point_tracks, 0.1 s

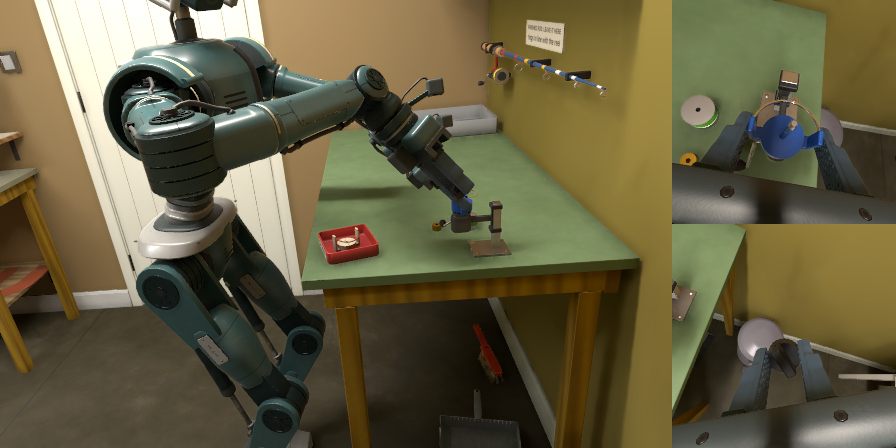R 191 -59 766, 73 66 18, 29 -6 -96, 28. L 253 -55 989, 74 63 22, -8 42 -91, 62. Base. Camera 503, -10 -91 -41
0: (403.1, 132.3, 0.745)
1: (449.5, 187.5, 0.789)
2: (465.7, 183.3, 0.743)
10: (418.3, 156.6, 0.963)
11: (463.4, 203.6, 0.952)
12: (457.3, 188.8, 1.026)
base: (0.000, 0.000, 0.000)

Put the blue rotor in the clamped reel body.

0: (403.0, 132.2, 0.745)
1: (450.3, 187.1, 0.786)
2: (464.5, 183.4, 0.746)
10: (418.4, 158.1, 0.964)
11: (464.0, 206.4, 0.947)
12: (456.8, 189.0, 1.034)
